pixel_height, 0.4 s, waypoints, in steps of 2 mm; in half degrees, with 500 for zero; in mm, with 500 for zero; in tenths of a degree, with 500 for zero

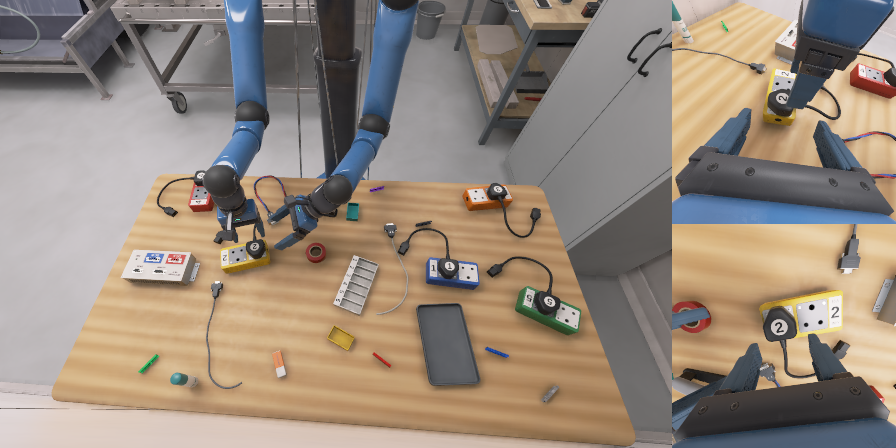R -271 742 434, 1 100 -4, -97 0 -23, 66. L -185 738 439, -78 60 -19, -23 0 97, 88. Base. Camera 1701, -2 85 53, 100 3 0

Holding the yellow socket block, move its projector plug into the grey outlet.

R248233479500500501500 L278231481500500500500 B500500499
